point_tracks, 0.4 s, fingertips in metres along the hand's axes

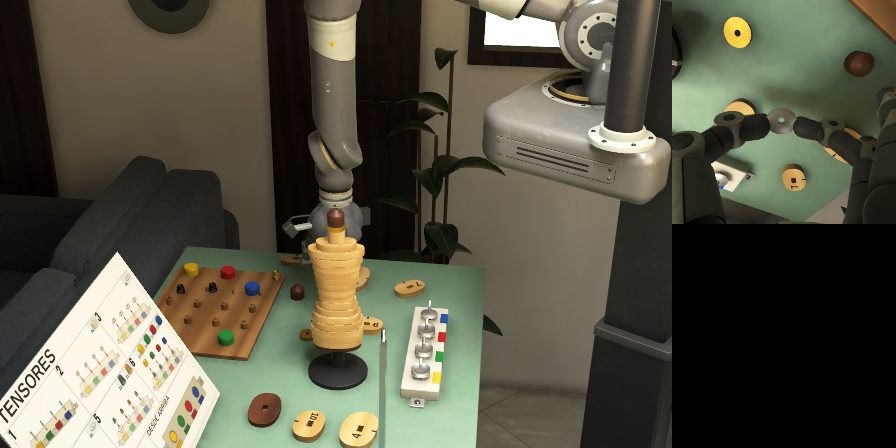R 2 116 1798, 1 90 44, -33 -42 85, 22, tips 0 -26 157, 30 101 174, 0 19 159, -30 101 174. Base. Camera 981, -1 -89 -45
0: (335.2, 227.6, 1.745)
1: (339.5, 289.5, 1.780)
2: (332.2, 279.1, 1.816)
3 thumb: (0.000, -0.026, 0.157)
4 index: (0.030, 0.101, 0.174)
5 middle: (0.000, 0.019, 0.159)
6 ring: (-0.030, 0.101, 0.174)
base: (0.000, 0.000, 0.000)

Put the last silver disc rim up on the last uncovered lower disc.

0: (357.8, 226.8, 1.732)
1: (361.4, 287.1, 1.774)
2: (354.3, 280.9, 1.796)
3 thumb: (0.000, -0.023, 0.156)
4 index: (0.030, 0.100, 0.175)
5 middle: (0.000, 0.015, 0.157)
6 ring: (-0.030, 0.098, 0.175)
